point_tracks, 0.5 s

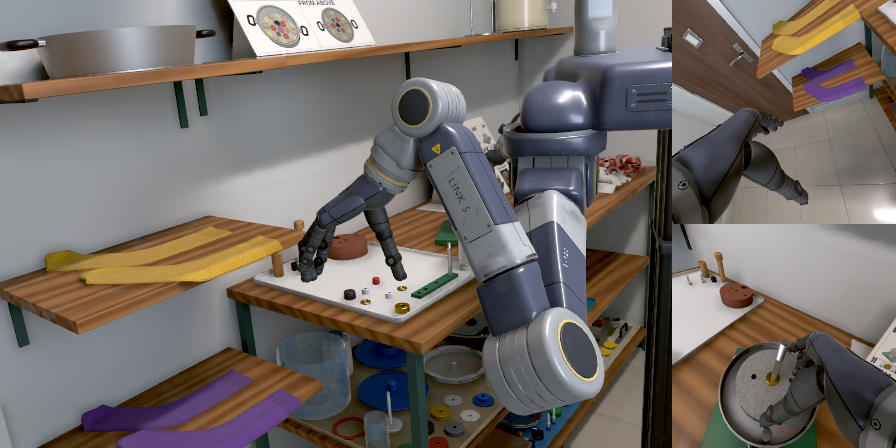R 405 -86 1794, -14 99 -8, -85 -7 53, 71, tips 16 -11 123, 15 106 124, 6 44 74, -10 40 66, -21 39 60. L 26 61 821, 10 96 27, 93 1 -37, 96, tips 15 12 123, 21 -106 124, 4 -106 125, -13 -107 122, -28 -104 102. Base. Camera 567, -9 -96 -27
0: (480.0, 152.8, 1.804)
1: (490.5, 194.1, 1.770)
2: (460.2, 192.6, 1.818)
3: (0.016, -0.011, 0.123)
4: (0.015, 0.106, 0.124)
5: (0.006, 0.044, 0.074)
6: (-0.010, 0.040, 0.066)
7: (-0.021, 0.039, 0.060)
10: (346.7, 180.7, 0.789)
11: (397.3, 270.9, 0.800)
12: (314.9, 267.4, 0.843)
13: (0.015, 0.012, 0.123)
14: (0.021, -0.106, 0.124)
15: (0.004, -0.106, 0.125)
16: (-0.013, -0.107, 0.122)
17: (-0.028, -0.104, 0.102)
base: (0.000, 0.000, 0.000)

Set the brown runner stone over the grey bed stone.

0: (476.2, 134.8, 1.798)
1: (486.3, 176.0, 1.765)
2: (456.7, 174.9, 1.813)
3: (0.015, -0.010, 0.124)
4: (0.015, 0.104, 0.125)
7: (-0.021, 0.039, 0.059)
10: (346.7, 180.7, 0.788)
11: (397.2, 271.0, 0.800)
12: (314.8, 267.4, 0.843)
